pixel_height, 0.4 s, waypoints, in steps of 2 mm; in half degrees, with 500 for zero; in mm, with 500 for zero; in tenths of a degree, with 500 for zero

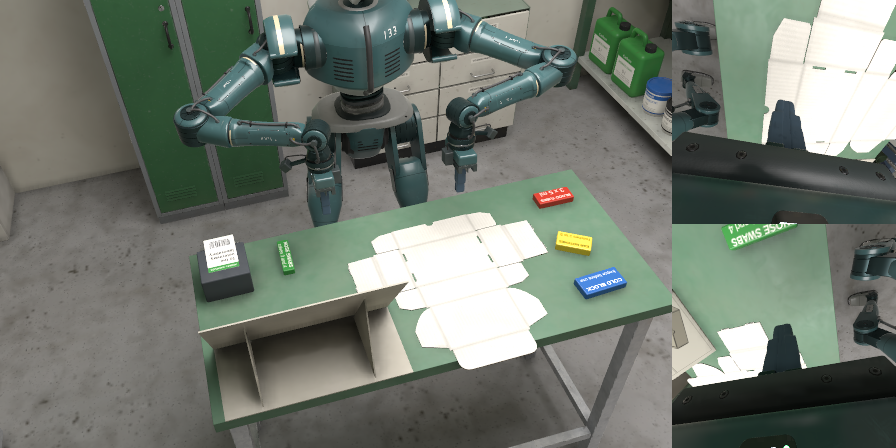R -99 1176 1245, 4 99 -16, -18 17 97, 0. L 244 1179 1308, 2 99 -16, 18 -16 -97, 0. Base. Camera 2122, -4 70 71, 100 6 0

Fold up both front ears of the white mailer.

R325208473500500500501 L458186472500500500500 B521548536
